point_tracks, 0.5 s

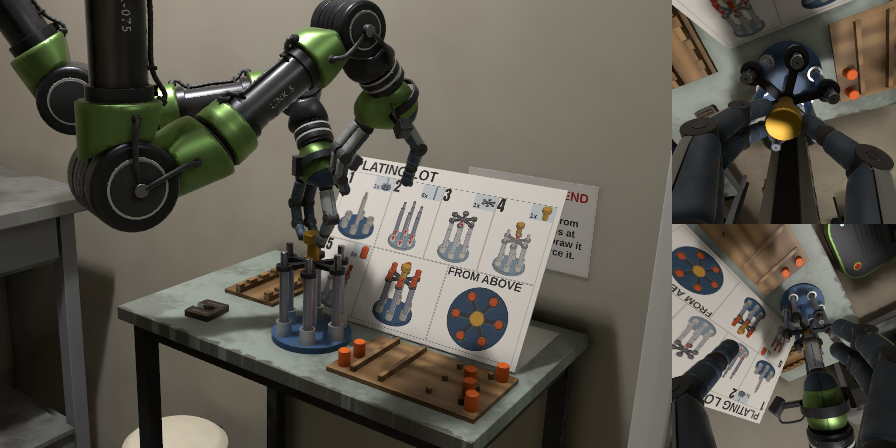R 57 -65 1123, -11 85 51, -94 8 -34, 85, tips 0 -51 146, 12 51 147, -12 51 146. L -36 16 1255, -6 95 32, 50 30 -81, 25, tips 0 23 144, 12 -19 146, -12 -20 146. Camera 1389, 3 -96 -28
0: (386.2, 100.9, 1.062)
1: (407.3, 175.8, 1.141)
2: (340.8, 180.5, 1.105)
3: (0.000, -0.051, 0.146)
4: (0.012, 0.051, 0.147)
5: (-0.012, 0.051, 0.146)
10: (316.5, 161.2, 1.217)
11: (319.7, 237.5, 1.236)
12: (306.4, 228.7, 1.273)
13: (0.000, 0.023, 0.144)
14: (0.012, -0.019, 0.146)
15: (-0.012, -0.020, 0.146)

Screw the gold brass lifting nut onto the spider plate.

0: (386.0, 100.9, 1.062)
1: (407.1, 175.8, 1.141)
2: (340.5, 180.5, 1.105)
3: (0.000, -0.052, 0.146)
4: (0.012, 0.052, 0.147)
10: (315.3, 160.9, 1.216)
11: (315.7, 237.9, 1.231)
12: (310.3, 228.6, 1.275)
13: (0.000, 0.025, 0.144)
14: (0.012, -0.021, 0.146)
15: (-0.012, -0.021, 0.146)
